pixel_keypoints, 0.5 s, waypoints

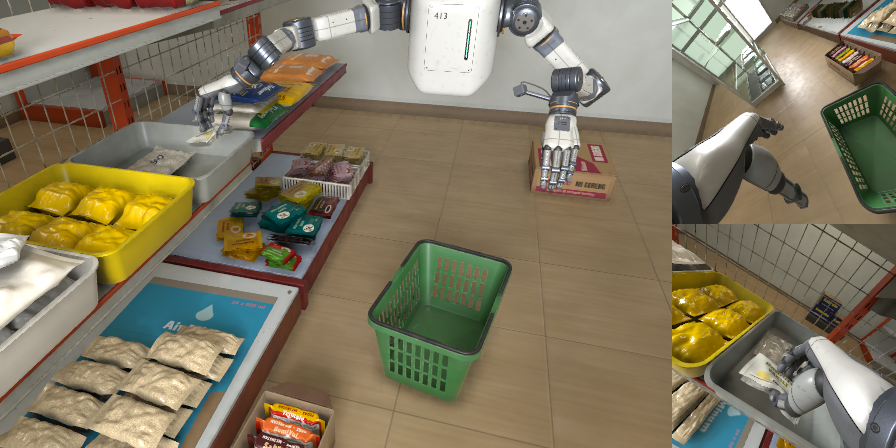R -303 -233 1187, -19 91 37, -97 -23 8, 28, tips 15 22 124, 21 65 125, 4 65 125, -13 61 122, -28 62 109. L 503 -122 1177, 2 85 53, 29 -51 81, 96, tips 15 12 123, 21 -106 124, 4 -106 125, -13 -107 122, -28 -104 102. Camera 1118, -2 -85 -53

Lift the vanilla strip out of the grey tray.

R449298481459375487442375481t500502500i500501500m500499500r500499500l500501500 L718352500
